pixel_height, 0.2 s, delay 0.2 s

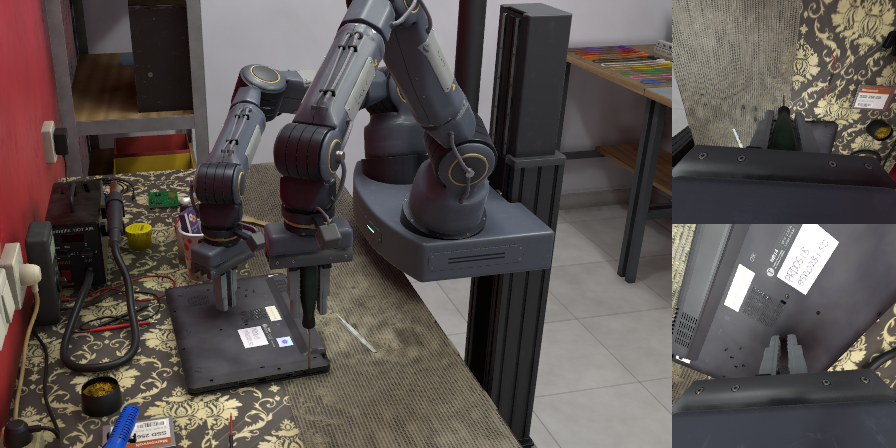R -189 703 1236, 0 100 0, -59 0 -81, 9. L -33 553 962, 0 100 0, -97 0 -24, 26. Base. Camera 747, 0 41 91, 100 -1 0

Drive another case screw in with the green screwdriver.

R219300041500488500501 L308304195500500500474 B500500500
